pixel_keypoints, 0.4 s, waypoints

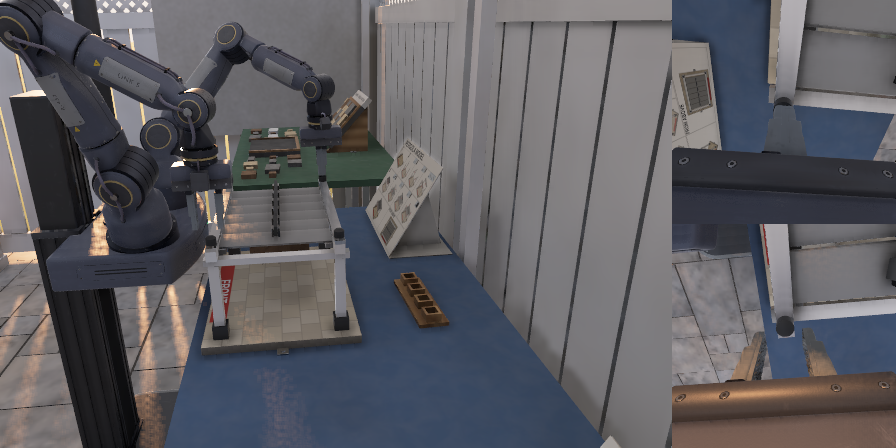R -254 -3 1057, 3 94 35, 99 -6 9, 38. L -39 -149 1479, 3 94 35, -99 7 -9, 0. Base. Camera 1428, -2 -94 -35

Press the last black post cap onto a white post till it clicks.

R366408500 L483353500475418499495416501 B500500500
